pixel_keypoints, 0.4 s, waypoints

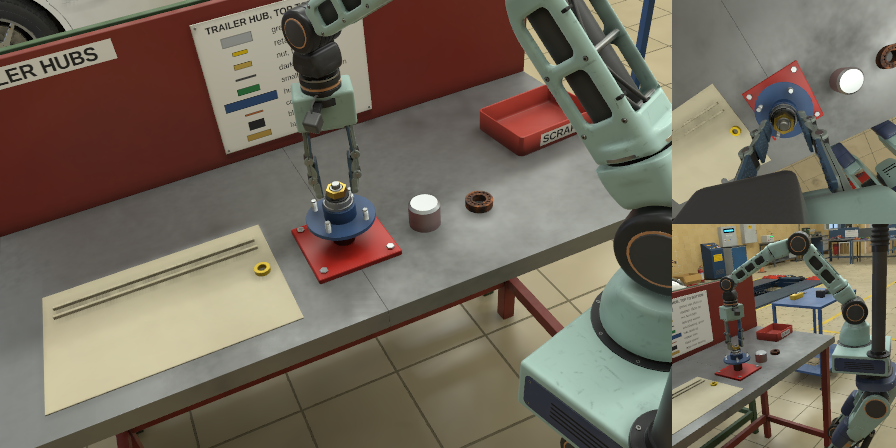R -1 -72 1098, 12 77 63, 99 -16 1, 48. Base. Camera 1619, -13 -77 -62

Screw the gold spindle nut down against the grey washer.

R490346500488453481509420519 B500500500
